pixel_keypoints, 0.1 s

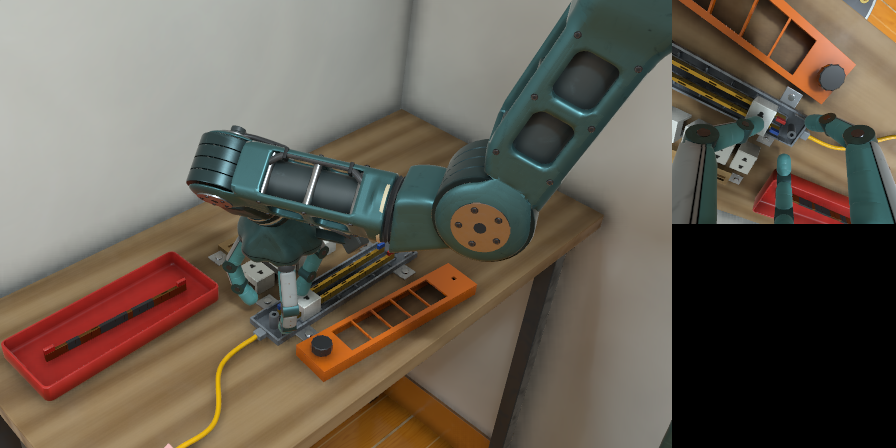R -69 94 1009, -4 77 63, -72 42 -56, 56, tips 0 -35 150, 32 18 153, -32 19 153. Base. Camera 733, 5 -79 -61

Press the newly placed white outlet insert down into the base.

R445511509467602508418647504t500497503i500500500m500500500 B500500500
